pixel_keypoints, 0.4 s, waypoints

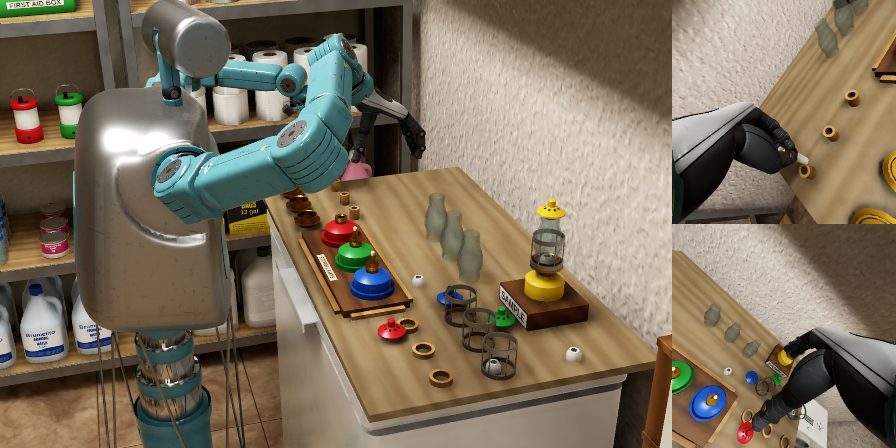R 95 -133 1666, 2 90 44, 97 -13 22, 96, tips 15 -12 123, 21 106 124, 4 106 125. L -3 -176 2270, 2 90 44, -100 -2 9, 3, tips 16 -39 123, 21 -55 124, 4 -58 125. Base. Camera 957, -2 -90 -44

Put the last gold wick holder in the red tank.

R549302500t500500500i500500500m500500500 L498333455497403456502403456t500495498i499504499m500503499 B500500500
